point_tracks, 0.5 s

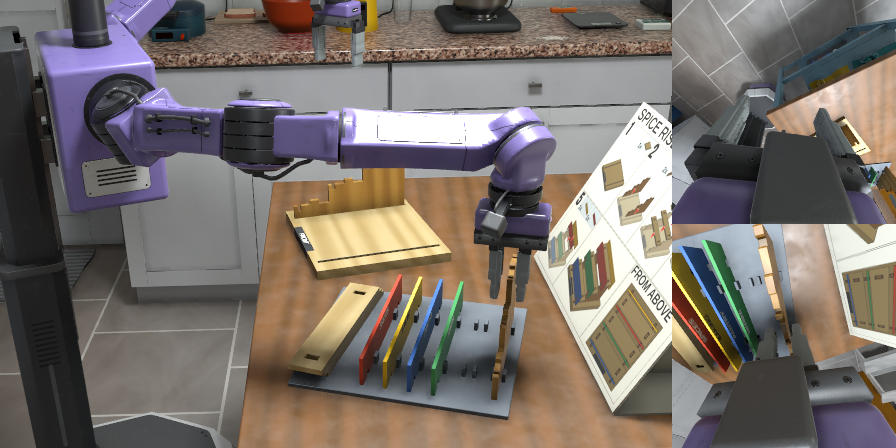R 236 88 1175, 2 91 41, 96 10 -27, 24. L 5 -365 1880, 2 91 42, 78 24 -58, 94. Base. Camera 689, -2 -91 -41
0: (512.8, 206.9, 1.126)
1: (491.0, 285.4, 1.181)
2: (523.3, 289.3, 1.170)
10: (336.1, 0.9, 1.830)
11: (358.1, 59.9, 1.847)
12: (317.5, 53.1, 1.913)
base: (0.000, 0.000, 0.000)

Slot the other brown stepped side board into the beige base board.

0: (510.9, 236.4, 1.144)
1: (489.6, 312.4, 1.199)
2: (521.4, 316.4, 1.187)
10: (336.1, 0.9, 1.831)
11: (358.1, 59.9, 1.848)
12: (317.5, 53.1, 1.914)
